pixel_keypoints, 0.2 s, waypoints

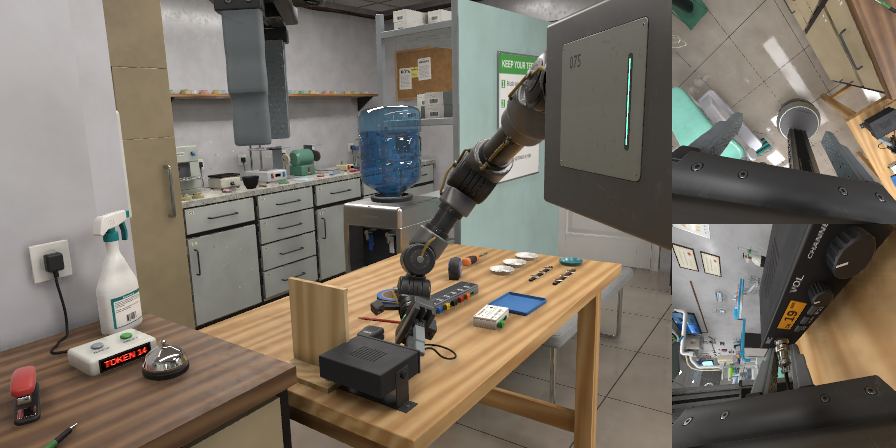R 162 263 1099, -9 49 -87, -34 80 49, 18. L -48 -69 376, 5 98 19, 1 -19 98, 110. Base. Camera 535, -5 -98 -19

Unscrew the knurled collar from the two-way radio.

R585624484582689502575695497 L414106498 B500500500
